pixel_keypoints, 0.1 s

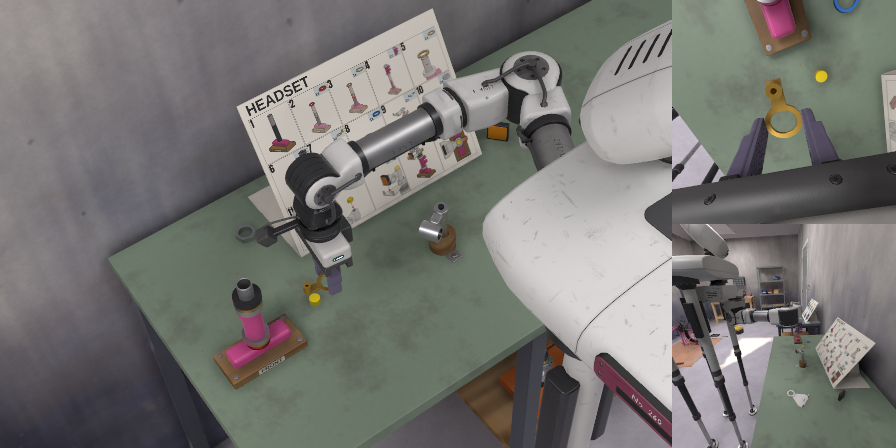R -12 85 1618, 9 66 75, -45 -64 62, 37. Base. Camera 1398, -9 -66 -75

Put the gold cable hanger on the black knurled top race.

R457493477465575485466560471 B500500500
